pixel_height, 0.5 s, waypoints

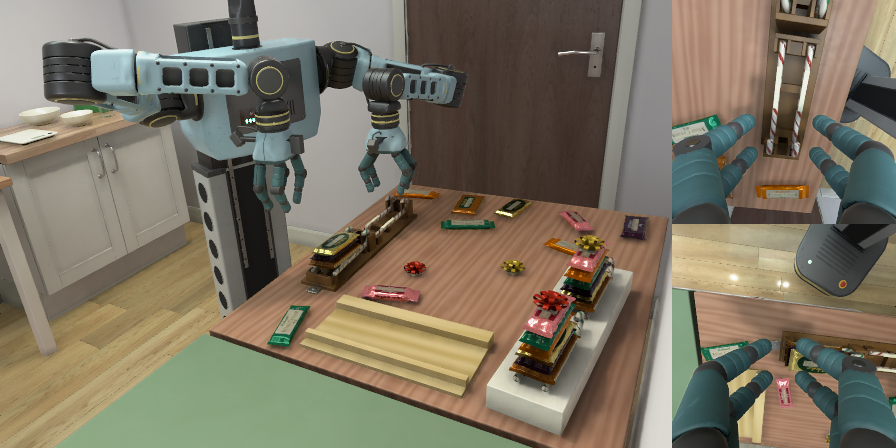R -128 372 952, 0 100 0, 41 1 91, 22, tips 18 -19 131, 19 19 131, -19 19 131, -19 -20 131. L 80 441 1169, 0 100 -1, -91 0 42, 53, tips 18 34 131, 19 -35 131, -19 -35 131, -19 34 131. Base. Camera 544, -3 41 91, 100 8 0

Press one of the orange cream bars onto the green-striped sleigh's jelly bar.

R279201170501500499501t500500500i500500500m500500500r500500500 L386185104501500499501t500500500i500500500m500500500r500501500 B485549523
